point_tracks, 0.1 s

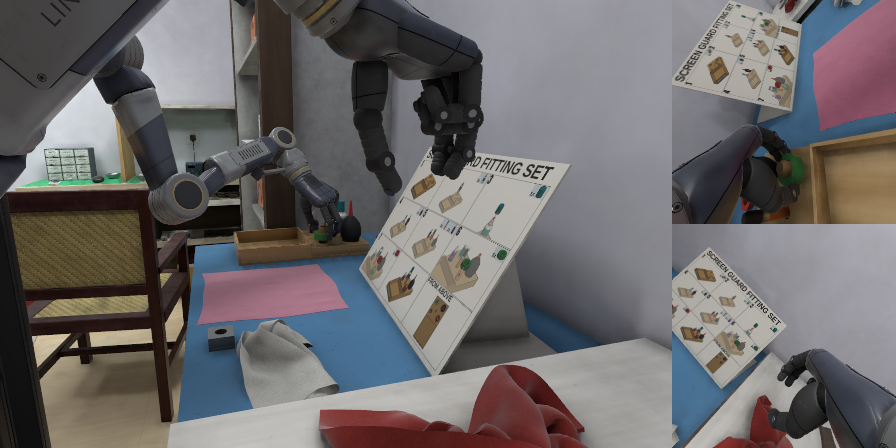R 70 -46 355, 18 93 31, 87 -30 38, 40, tips 15 19 124, 24 74 125, 6 74 125, -10 40 66, -21 39 59. L -32 17 1038, 17 91 38, -72 -15 68, 39, tips 16 -21 124, 24 -76 125, 7 -74 125, -10 -43 56, -22 -42 50. Base. Camera 310, 0 -97 -23
0: (399.3, 11.2, 0.318)
1: (388.9, 177.2, 0.344)
2: (446.3, 159.3, 0.367)
3: (0.015, 0.019, 0.124)
4: (0.024, 0.074, 0.125)
5: (0.006, 0.074, 0.125)
6: (-0.010, 0.040, 0.066)
7: (-0.021, 0.039, 0.059)
10: (312.3, 183.7, 0.992)
11: (313.6, 228.3, 1.057)
12: (330.5, 232.1, 1.018)
13: (0.016, -0.021, 0.124)
14: (0.024, -0.076, 0.125)
15: (0.007, -0.074, 0.125)
16: (-0.010, -0.043, 0.056)
17: (-0.022, -0.042, 0.050)
base: (0.000, 0.000, 0.000)

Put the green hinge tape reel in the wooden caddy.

0: (399.4, 11.3, 0.318)
1: (388.9, 177.2, 0.344)
2: (446.4, 159.3, 0.367)
4: (0.024, 0.073, 0.125)
10: (312.6, 186.1, 0.993)
11: (316.0, 230.9, 1.053)
12: (328.6, 233.9, 1.024)
13: (0.017, -0.032, 0.122)
14: (0.023, -0.069, 0.125)
15: (0.007, -0.069, 0.124)
16: (-0.011, -0.044, 0.056)
17: (-0.021, -0.041, 0.051)
